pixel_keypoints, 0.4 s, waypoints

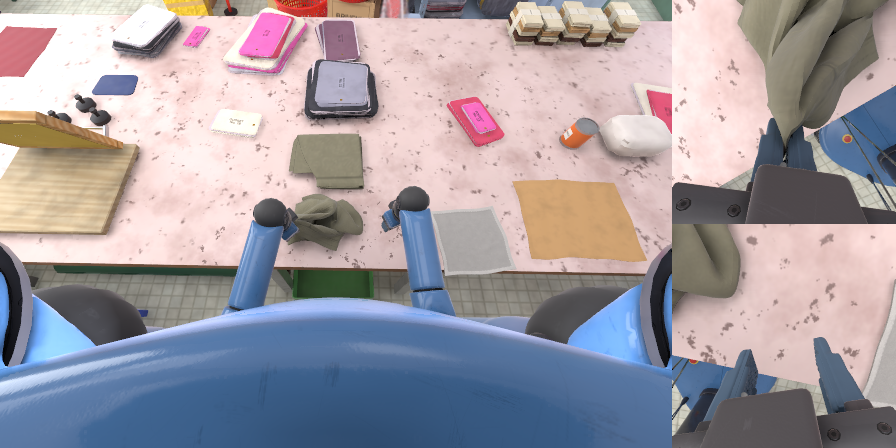R 189 -2 898, 0 24 97, 91 -41 10, 56. L -151 13 861, 0 16 99, 67 73 -12, 8. Base. Head 0 66. Camera 983, 0 -41 -91

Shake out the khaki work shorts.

R565482500 L439495498450508499446501498 B500500500
